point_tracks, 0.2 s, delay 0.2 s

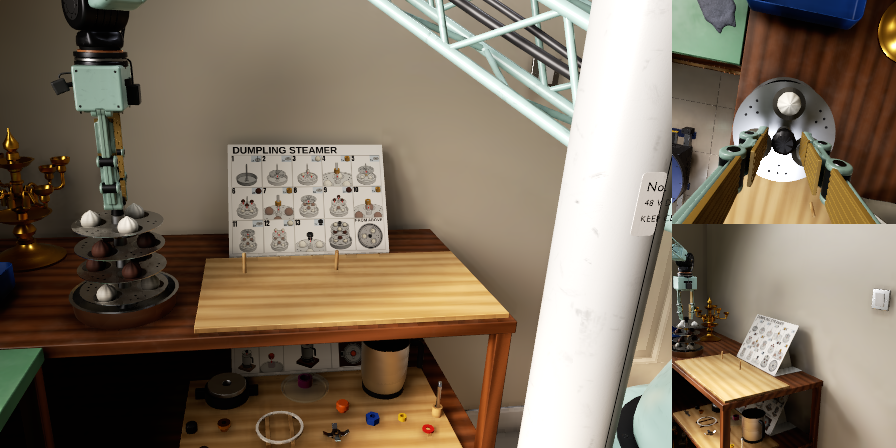R -427 -60 1067, -3 95 32, -20 -32 92, 46. Camera 546, 3 -95 -32
0: (107.8, 129.9, 1.028)
1: (111.3, 196.7, 1.036)
2: (117.0, 187.4, 1.097)

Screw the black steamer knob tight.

0: (108.0, 130.0, 1.028)
1: (123.2, 195.5, 1.046)
2: (105.9, 188.6, 1.087)
